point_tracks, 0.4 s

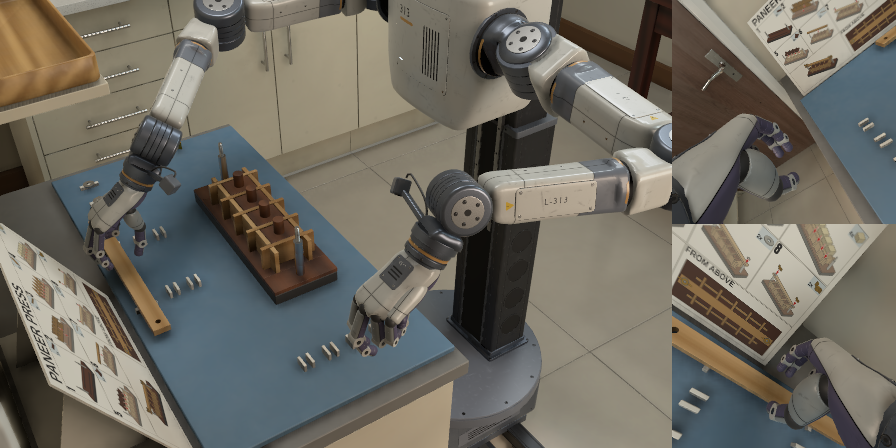R -382 56 1421, 3 80 60, -85 33 -40, 42, tips 15 18 124, 24 76 126, 6 76 125, -10 40 66, -21 39 60. L 63 155 1088, 3 80 61, 86 -33 39, 28, tips 15 -25 124, 24 -68 125, 6 -69 125, -10 -40 66, -21 -39 60. Base. Camera 1758, -3 -80 -60
0: (107.8, 199.7, 1.349)
1: (138.0, 248.2, 1.433)
2: (104.6, 260.4, 1.409)
3: (0.015, 0.018, 0.124)
4: (0.024, 0.076, 0.126)
5: (0.006, 0.076, 0.125)
6: (-0.010, 0.040, 0.066)
7: (-0.021, 0.039, 0.060)
10: (381.4, 269.4, 1.015)
11: (395.7, 329.2, 1.097)
12: (366.2, 342.8, 1.078)
13: (0.015, -0.025, 0.124)
14: (0.024, -0.068, 0.125)
15: (0.006, -0.069, 0.125)
16: (-0.010, -0.040, 0.066)
17: (-0.021, -0.039, 0.060)
base: (0.000, 0.000, 0.000)

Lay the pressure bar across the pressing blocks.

0: (111.7, 213.2, 1.367)
1: (138.6, 261.3, 1.450)
2: (111.2, 271.5, 1.429)
3: (0.015, 0.023, 0.124)
4: (0.024, 0.070, 0.126)
5: (0.006, 0.071, 0.125)
7: (-0.021, 0.039, 0.059)
10: (381.2, 269.2, 1.015)
11: (395.5, 329.0, 1.097)
12: (366.0, 342.6, 1.078)
15: (0.006, -0.068, 0.125)
16: (-0.010, -0.040, 0.065)
17: (-0.021, -0.039, 0.059)
